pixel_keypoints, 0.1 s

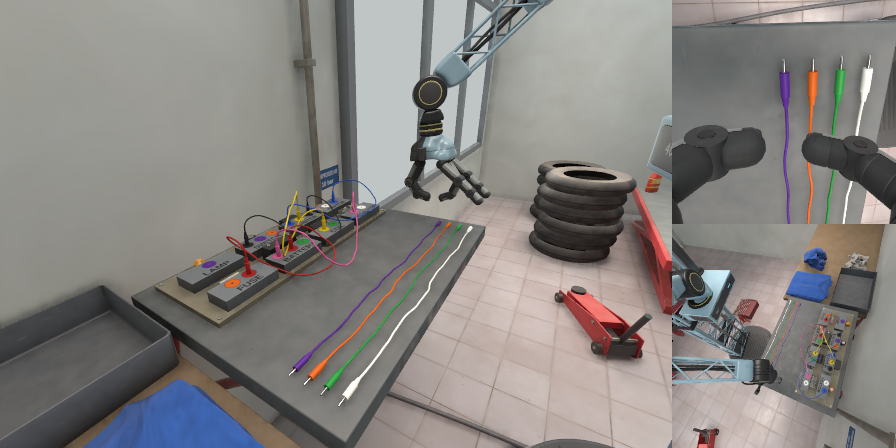R 275 -68 886, 15 94 31, 76 9 -65, 24, tips 0 -25 158, 30 125 157, 0 22 160, -30 125 156. Base. Camera 378, -5 -92 -39

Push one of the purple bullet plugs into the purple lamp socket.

R598415512595478508606478516t500500500i500500500m500500500r500500500
